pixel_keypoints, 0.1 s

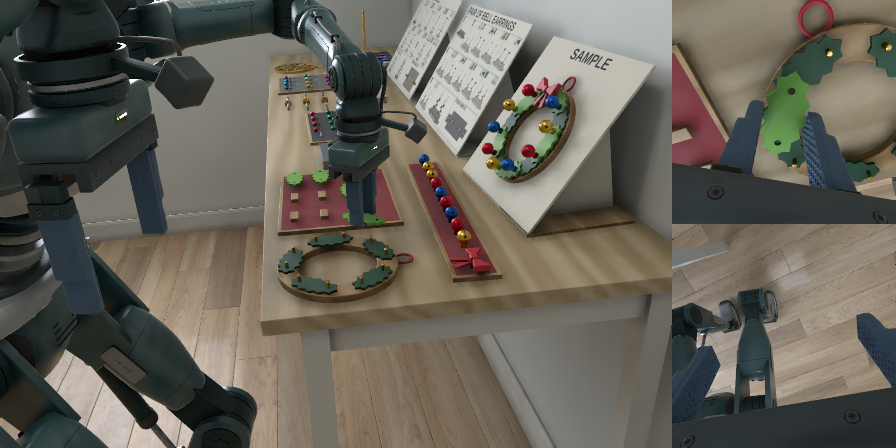R -164 22 459, 7 90 43, -11 44 -89, 110. L 41 -18 922, 6 90 44, -47 41 -78, 33. Base. Camera 1253, -7 -90 -43

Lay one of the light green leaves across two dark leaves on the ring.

R248311501 L522376503520495506532477500 B500500500
